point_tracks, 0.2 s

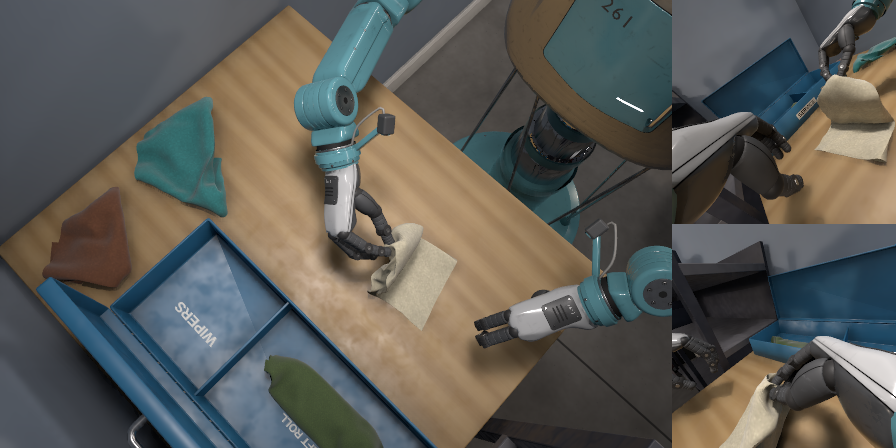R 70 33 834, 67 57 48, -52 82 -26, 0, tips 16 37 124, 22 52 125, 4 52 126. L 236 141 821, -30 27 92, 87 -33 38, 36, tips 15 -21 124, 21 -73 125, 4 -73 125. Base. Camera 1773, 1 -29 -96
0: (327.9, 196.9, 0.776)
1: (385.7, 239.4, 0.836)
2: (379.0, 250.6, 0.831)
3: (0.016, 0.037, 0.124)
4: (0.022, 0.052, 0.125)
5: (0.004, 0.052, 0.126)
10: (549.9, 309.3, 0.711)
11: (511.1, 312.5, 0.832)
12: (481.8, 327.7, 0.811)
13: (0.015, -0.021, 0.124)
14: (0.021, -0.073, 0.125)
15: (0.004, -0.073, 0.125)
base: (0.000, 0.000, 0.000)

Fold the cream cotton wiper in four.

0: (334.0, 204.2, 0.790)
1: (394.8, 246.3, 0.841)
2: (388.2, 257.4, 0.836)
3: (0.017, 0.054, 0.119)
4: (0.020, 0.043, 0.121)
5: (0.004, 0.047, 0.123)
10: (550.0, 309.3, 0.711)
11: (511.2, 312.5, 0.832)
12: (481.8, 327.7, 0.811)
